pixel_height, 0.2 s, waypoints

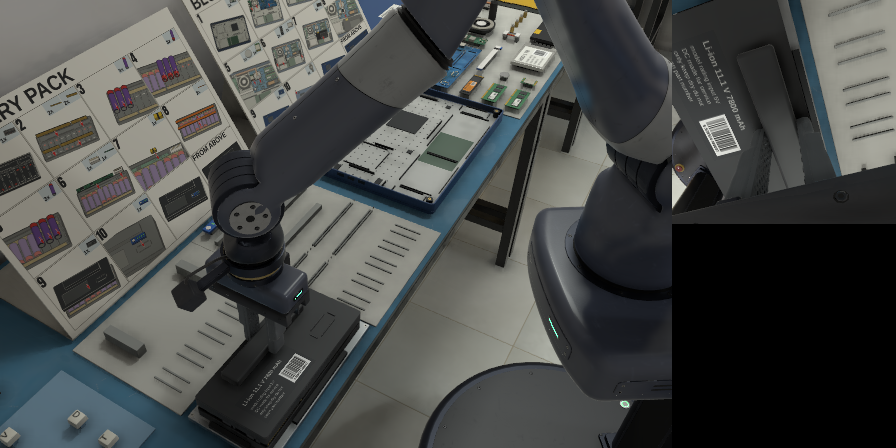R -95 635 492, 0 100 -1, -86 0 52, 25. Camera 687, -1 68 74, 100 1 0

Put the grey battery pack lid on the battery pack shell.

R264338044501500499476
